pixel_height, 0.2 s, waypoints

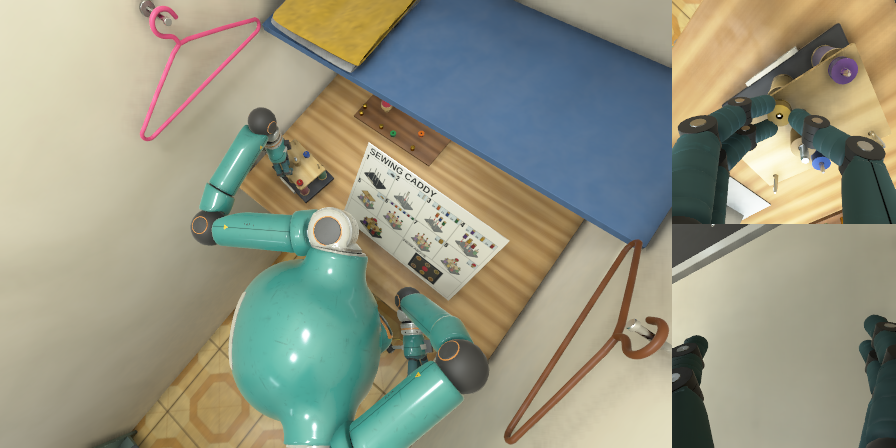R 88 964 -158, 6 1 -100, 36 93 3, 126, tips 0 -75 146, 12 74 147, -12 74 147. L -284 964 500, 0 100 -3, -8 3 100, 9, tips 0 12 145, 12 -15 146, -12 -13 146. Base. Camera 1073, -12 95 29, 99 13 0

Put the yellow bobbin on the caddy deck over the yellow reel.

L286166104500500500491t500491496i500508497m500507497 B500500500
